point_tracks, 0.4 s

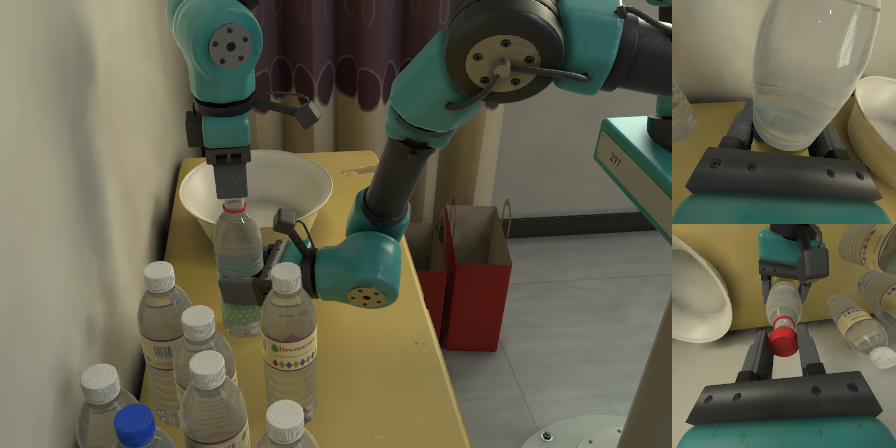R -133 -56 888, -1 83 56, 14 55 -82, 31. L -138 72 975, -97 4 24, 18 -55 82, 60. Camera 699, 0 -83 -56
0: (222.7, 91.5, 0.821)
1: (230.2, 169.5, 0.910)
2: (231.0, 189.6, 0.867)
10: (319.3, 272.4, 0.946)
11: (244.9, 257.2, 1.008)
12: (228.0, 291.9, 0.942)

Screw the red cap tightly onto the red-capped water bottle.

0: (223.3, 99.7, 0.827)
1: (230.9, 182.4, 0.902)
2: (231.3, 190.4, 0.886)
10: (319.4, 272.3, 0.946)
11: (244.7, 257.9, 1.006)
12: (228.6, 290.9, 0.944)
